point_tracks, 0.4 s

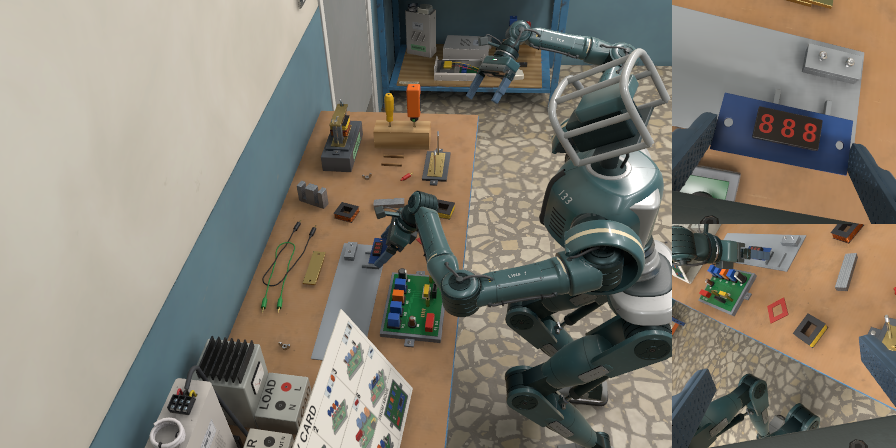R 429 -372 1913, -48 88 3, -43 -27 86, 110. L 129 70 1821, -45 57 69, 21 -68 70, 99. Base. Camera 1357, -11 -73 -67
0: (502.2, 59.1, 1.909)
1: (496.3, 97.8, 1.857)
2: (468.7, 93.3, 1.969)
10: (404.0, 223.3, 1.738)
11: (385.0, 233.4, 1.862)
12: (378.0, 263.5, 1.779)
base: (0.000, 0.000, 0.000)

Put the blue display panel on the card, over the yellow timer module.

0: (502.3, 59.1, 1.909)
1: (496.4, 97.8, 1.857)
2: (468.7, 93.3, 1.969)
10: (432.3, 236.1, 1.675)
11: (410.6, 247.0, 1.795)
12: (405.1, 276.2, 1.719)
